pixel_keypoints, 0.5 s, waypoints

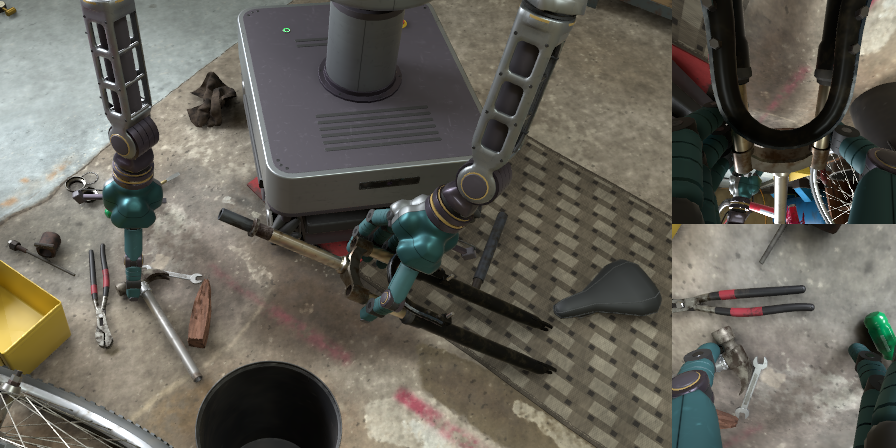R -475 60 1706, -21 68 70, -21 -73 65, 202, tips 0 -119 232, 37 164 207, 0 117 234, -37 164 207. L 70 111 1470, -52 55 66, -4 75 -66, 116, tips 0 77 232, 37 -66 234, 0 -67 234, -37 -74 234. Camera 1402, 7 -64 -76

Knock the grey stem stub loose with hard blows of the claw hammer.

R298478483304583489292483479t500511499m500487500r500500500 L569532496534616500535542493t500480500i500508500m500509500r500511500
